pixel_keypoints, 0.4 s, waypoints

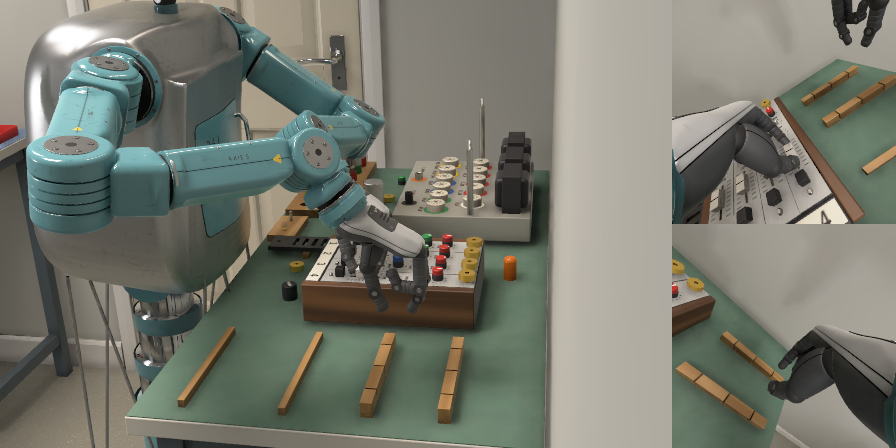R 79 101 1151, 6 93 36, 97 3 -23, 12, tips 15 28 124, 15 66 125, 6 44 75. L 44 65 1381, -1 99 11, -96 -4 27, 9, tips 15 -30 124, 15 -63 125, 7 -45 63. Base. Camera 643, -6 -93 -36

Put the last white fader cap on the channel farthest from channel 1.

R556486500547614500574616500t500500500i500501500m500500500 L528446500516560500537561499t500503500i500497500m500500500 B500500500
